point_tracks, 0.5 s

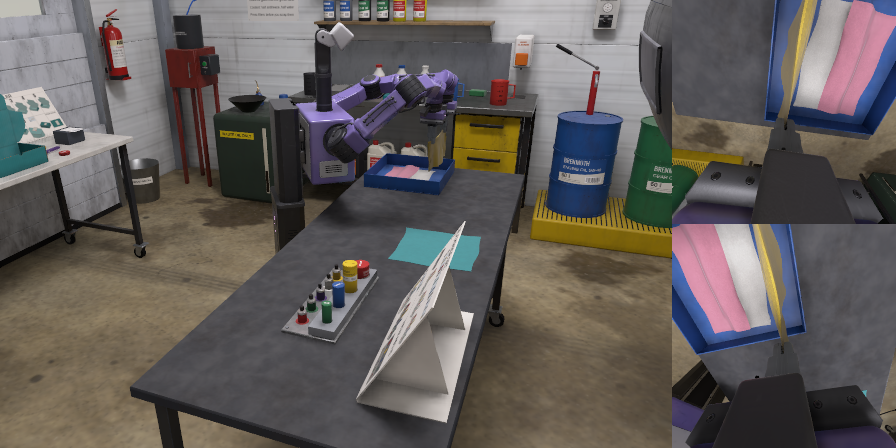R 391 -341 2260, 2 91 40, 91 15 -38, 2. L 473 -415 2426, 2 92 40, -91 -15 38, 2. Base. Camera 817, -2 -92 -40
0: (432.3, 110.3, 2.211)
1: (428.1, 139.3, 2.264)
2: (433.4, 139.8, 2.255)
10: (444.3, 100.9, 2.377)
11: (440.1, 128.2, 2.430)
12: (445.2, 128.6, 2.421)
base: (0.000, 0.000, 0.000)

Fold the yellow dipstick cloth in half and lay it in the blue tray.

0: (432.2, 110.3, 2.212)
1: (428.2, 139.3, 2.264)
2: (433.0, 139.8, 2.256)
10: (444.2, 100.9, 2.378)
11: (440.3, 128.1, 2.430)
12: (444.8, 128.5, 2.423)
